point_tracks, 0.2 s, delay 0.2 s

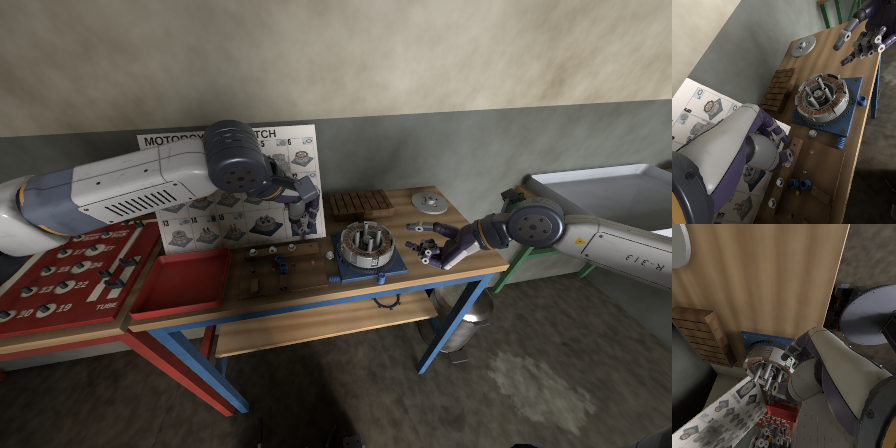R 177 29 543, -88 -20 44, 13 78 62, 23, tips 15 21 125, 15 73 126, 6 44 74, -10 40 66, -21 39 60. L -64 7 497, 1 76 65, -53 56 -64, 2, tips 15 -34 125, 16 -59 126, 7 -44 74, -10 -40 66, -22 -39 60. Base. Camera 1307, 0 -76 -65
0: (469.2, 248.3, 0.491)
1: (411.6, 228.5, 0.530)
2: (410.3, 242.3, 0.557)
3: (0.015, 0.021, 0.125)
4: (0.015, 0.073, 0.126)
5: (0.006, 0.044, 0.074)
6: (-0.010, 0.040, 0.066)
7: (-0.021, 0.039, 0.060)
10: (299.1, 176.0, 0.418)
11: (301.8, 229.1, 0.490)
12: (308.2, 223.2, 0.504)
13: (0.015, -0.034, 0.125)
14: (0.016, -0.059, 0.126)
15: (0.007, -0.044, 0.074)
16: (-0.010, -0.040, 0.066)
17: (-0.022, -0.039, 0.060)
base: (0.000, 0.000, 0.000)

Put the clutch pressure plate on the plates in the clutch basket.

0: (471.1, 210.3, 0.546)
1: (416.1, 215.7, 0.580)
2: (419.4, 224.9, 0.611)
3: (0.015, 0.020, 0.125)
5: (0.006, 0.044, 0.075)
7: (-0.022, 0.039, 0.059)
10: (299.0, 176.0, 0.419)
11: (301.8, 229.0, 0.490)
12: (308.2, 223.2, 0.504)
14: (0.016, -0.059, 0.125)
17: (-0.021, -0.039, 0.060)
